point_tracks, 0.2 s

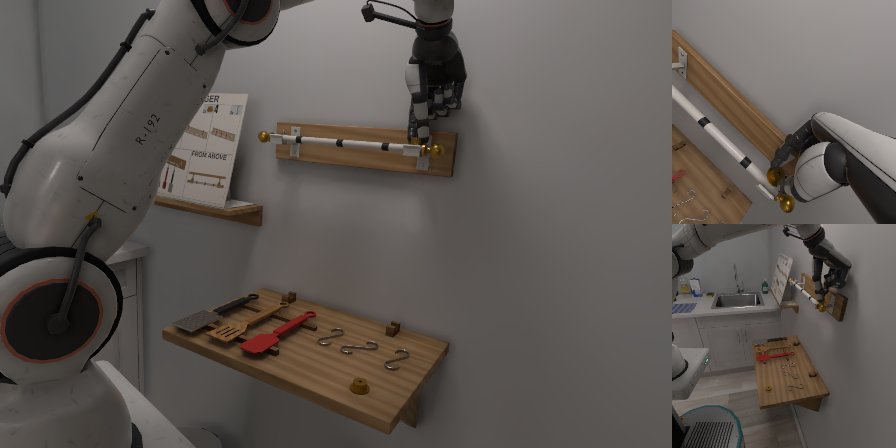R 171 -188 899, -6 98 20, 34 -17 93, 0, tips 7 50 177, 36 76 178, 9 63 99, -14 58 89, -31 58 80. Base. Camera 448, 7 -98 -20
0: (423.6, 71.1, 0.876)
1: (416.9, 131.8, 0.890)
2: (418.4, 132.1, 0.909)
3: (0.007, 0.050, 0.177)
4: (0.036, 0.076, 0.178)
5: (0.009, 0.063, 0.099)
6: (-0.014, 0.058, 0.089)
7: (-0.031, 0.058, 0.080)
base: (0.000, 0.000, 0.000)

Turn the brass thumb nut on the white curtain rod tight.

0: (423.8, 71.7, 0.876)
1: (417.1, 132.4, 0.890)
2: (418.7, 132.7, 0.909)
3: (0.021, 0.059, 0.175)
4: (0.030, 0.066, 0.174)
5: (0.009, 0.063, 0.098)
7: (-0.030, 0.058, 0.080)
